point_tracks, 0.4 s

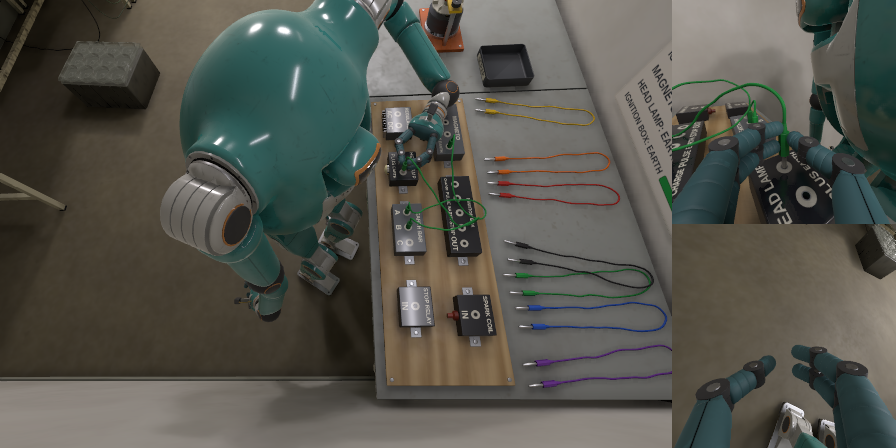R -330 254 1229, -50 -9 86, 6 -100 -7, 17, tips 0 -18 145, 12 16 146, -12 16 146. L 180 -158 816, -50 83 -25, -86 -44 26, 4, tips 0 12 145, 12 -9 146, -12 -11 146. Base. Camera 1580, -5 -36 -93
0: (257.7, 299.0, 1.126)
1: (248.1, 294.4, 1.231)
2: (248.5, 285.0, 1.228)
3: (0.000, -0.018, 0.145)
4: (0.012, 0.016, 0.146)
5: (-0.012, 0.016, 0.146)
10: (426.4, 124.8, 0.846)
11: (401.7, 158.6, 0.819)
12: (410.6, 162.3, 0.813)
13: (0.000, 0.012, 0.145)
14: (0.012, -0.009, 0.146)
15: (-0.012, -0.011, 0.146)
base: (0.000, 0.000, 0.000)

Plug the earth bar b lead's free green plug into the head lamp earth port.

0: (257.8, 299.0, 1.126)
1: (248.2, 294.4, 1.231)
2: (248.5, 285.0, 1.228)
3: (0.000, -0.017, 0.145)
4: (0.012, 0.016, 0.147)
5: (-0.012, 0.016, 0.147)
10: (426.1, 125.2, 0.845)
11: (402.2, 159.6, 0.818)
12: (409.4, 162.6, 0.812)
13: (0.000, -0.004, 0.138)
14: (0.012, 0.002, 0.141)
15: (-0.012, 0.001, 0.141)
